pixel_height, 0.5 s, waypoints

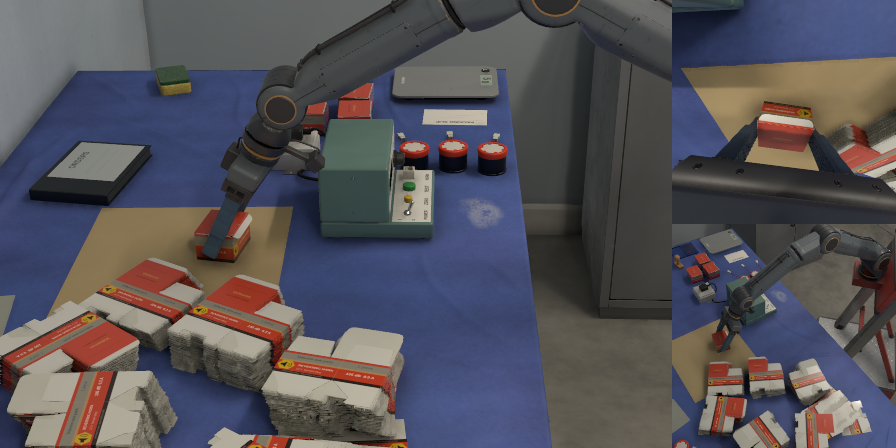R -216 868 1569, -43 90 11, -25 0 -97, 81. Camera 896, -2 48 88, 100 4 0

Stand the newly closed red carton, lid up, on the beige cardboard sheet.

R221235026500500500519
